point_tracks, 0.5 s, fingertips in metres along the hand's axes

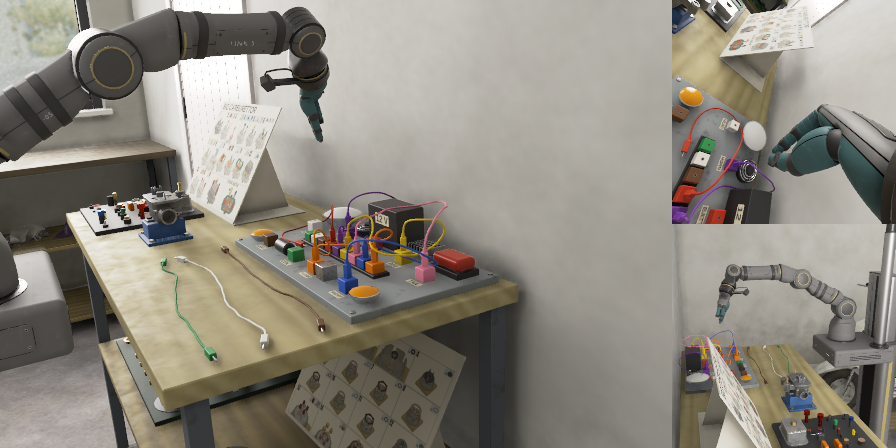R -32 -167 1161, 24 92 32, -9 -31 95, 0, tips 12 33 105, 14 45 106, 5 36 61. Base. Camera 378, -6 -96 -26
0: (301.2, 70.6, 1.123)
1: (318.1, 135.1, 1.151)
2: (317.4, 133.3, 1.170)
3 thumb: (0.012, 0.033, 0.105)
4 index: (0.014, 0.045, 0.106)
5 middle: (0.005, 0.036, 0.061)
base: (0.000, 0.000, 0.000)

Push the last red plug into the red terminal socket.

0: (324.3, 97.3, 1.123)
1: (354.0, 156.3, 1.147)
2: (352.9, 154.4, 1.166)
3 thumb: (0.013, 0.041, 0.102)
4 index: (0.015, 0.037, 0.103)
5 middle: (0.005, 0.037, 0.060)
